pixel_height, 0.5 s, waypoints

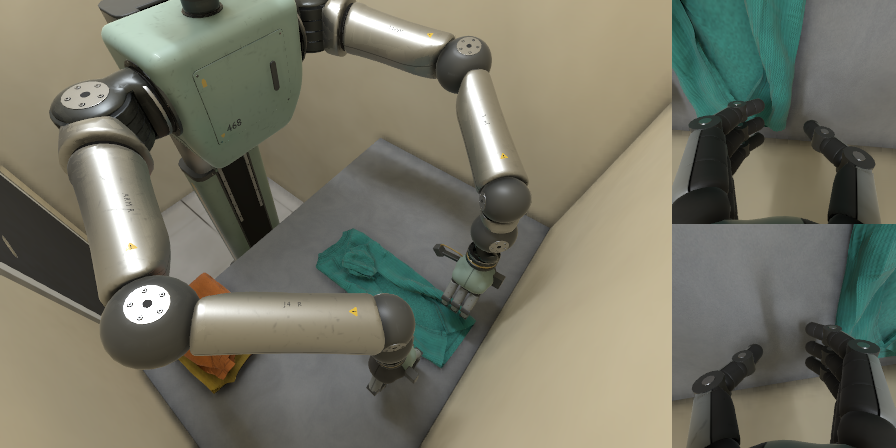R 108 739 133, 15 99 -3, 70 -8 71, 49, tips 0 -34 145, 23 33 147, 0 33 146, -23 33 147. L 288 719 287, 5 99 -14, 68 7 73, 45, tips 0 32 144, 23 -31 146, 0 -31 146, -23 -31 146. Base. Camera 785, -1 82 57, 100 2 0

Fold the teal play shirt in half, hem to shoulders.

R398366051500499500492t500505500i500494500m500495500r500495500 L464298064501500501492t500496500i500504500m500505500r500504500 B500500500
